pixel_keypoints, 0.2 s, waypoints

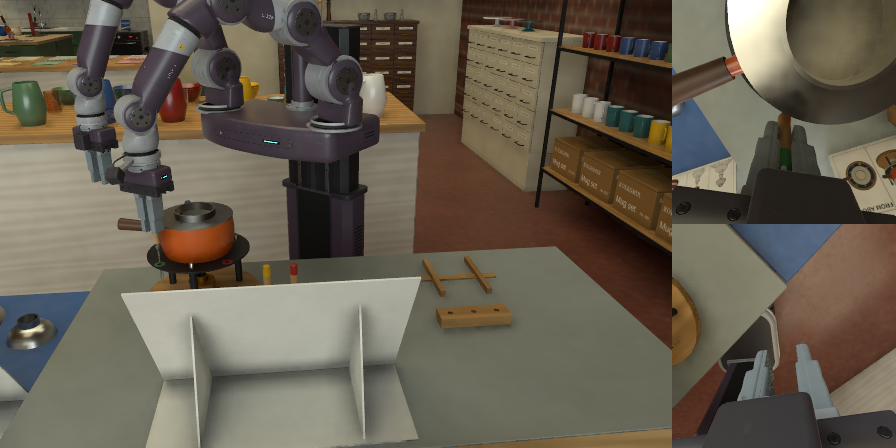R -563 -112 1343, 1 92 39, -87 -18 46, 25. L -367 3 1117, 2 92 39, 90 16 -41, 13. Base. Camera 645, -1 -92 -38

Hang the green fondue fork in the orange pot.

R258356500 L311438511324523513316520508 B500500500
